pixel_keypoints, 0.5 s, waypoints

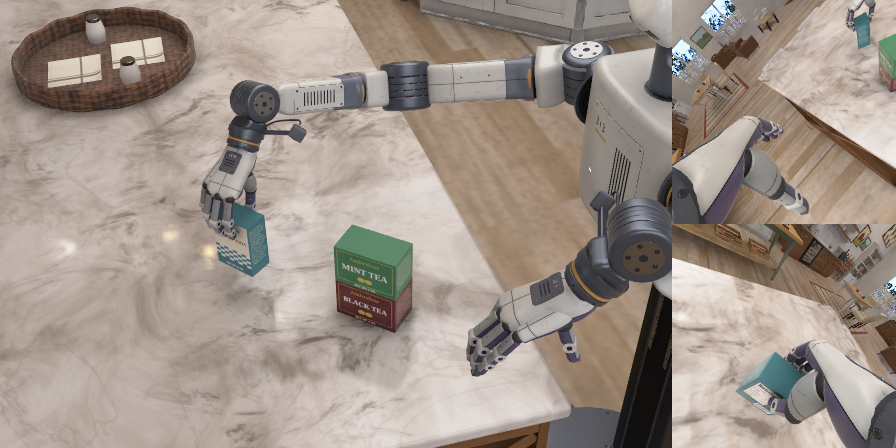R -176 -3 1632, 4 78 63, -51 56 -66, 44, tips 16 19 124, 21 78 125, 4 77 125, -13 76 121, -27 74 109. L 232 159 1098, 4 78 63, 100 0 -7, 96, tips 15 12 123, 21 -106 124, 4 -106 125, -13 -107 122, -28 -104 102. Camera 2072, -4 -78 -63

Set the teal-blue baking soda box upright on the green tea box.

R405369466420442465404464470t502534489i500478495m500490498r500496499l500499500 L696584500735692500640690500
